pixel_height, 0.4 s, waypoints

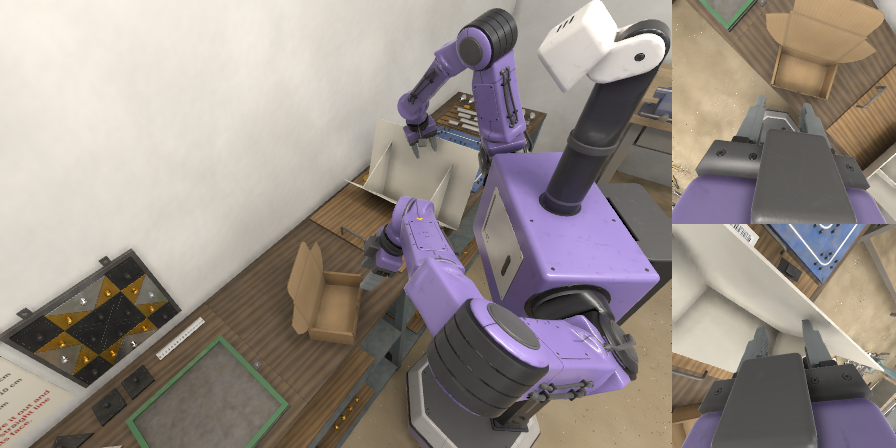R 248 700 1004, 30 93 20, 94 -32 12, 50. L 16 663 469, -43 90 4, 10 0 100, 50. Base. Camera 976, -6 72 69, 100 9 0

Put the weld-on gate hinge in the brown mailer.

R424152271481538526500 L367273312 B500500500
